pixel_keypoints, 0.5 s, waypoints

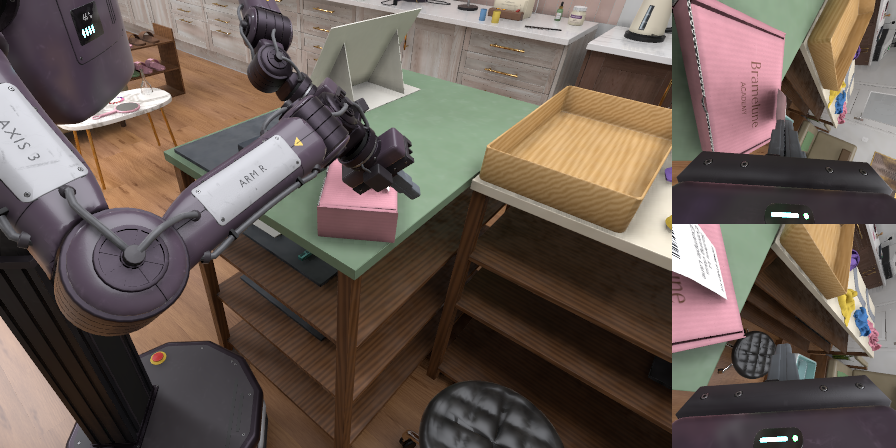R 132 -58 725, 70 43 57, 72 -41 -56, 0. L 37 -162 827, 75 57 33, 65 -55 -52, 0. Base. Camera 544, 1 -79 -61

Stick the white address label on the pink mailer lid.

R541347570555425579565421586 L462335522513386520504399523 B500500500
